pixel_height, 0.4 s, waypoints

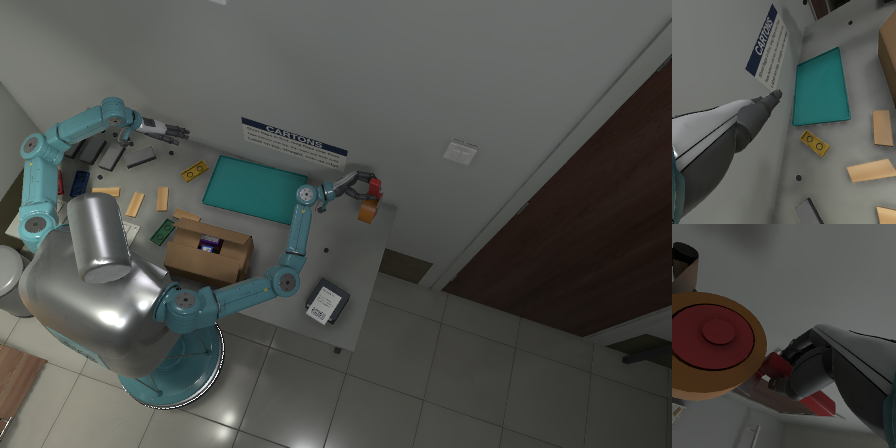R 241 1406 739, 92 0 -38, 38 -18 91, 16, tips 15 30 124, 22 61 125, 4 62 125. L -494 1500 941, -11 99 -5, -91 -12 -40, 29, tips 56 -104 74, 27 -143 97, 4 -154 102. Base. Camera 1758, 7 91 40, 100 -8 0

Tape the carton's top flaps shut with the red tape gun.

R374191353500500500485t500528489i498484494m500491496 L157144258500500500501t500500500i500500500m500500500 B477500517
